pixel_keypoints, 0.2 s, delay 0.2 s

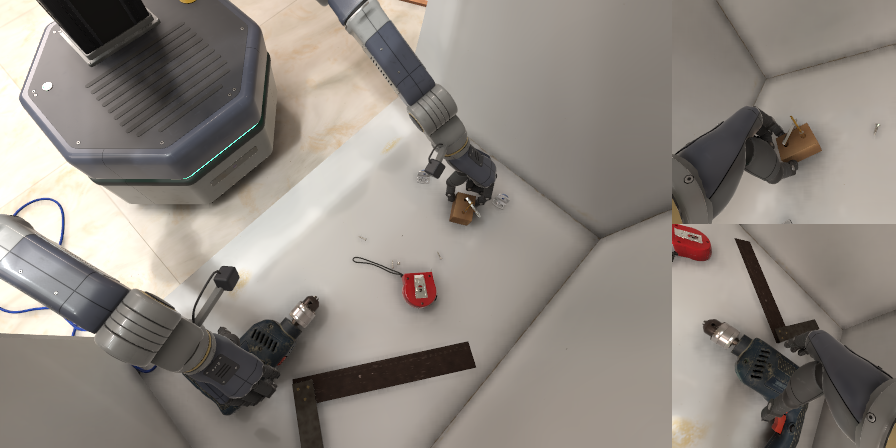R -151 225 598, -11 21 97, 76 65 -6, 96, tips 15 -12 123, 21 106 124, 4 106 125, -13 107 122, -28 104 102. L 283 -53 763, 4 54 84, -95 -23 19, 22, tips 15 -20 124, 15 -71 125, 7 -44 67, -10 -40 59, -21 -39 54. Camera 828, -2 -33 -94

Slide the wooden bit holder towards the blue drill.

R399713500t500500500 L643406498620460497633464501t500492498i501509498m500500496r500499497l500499498
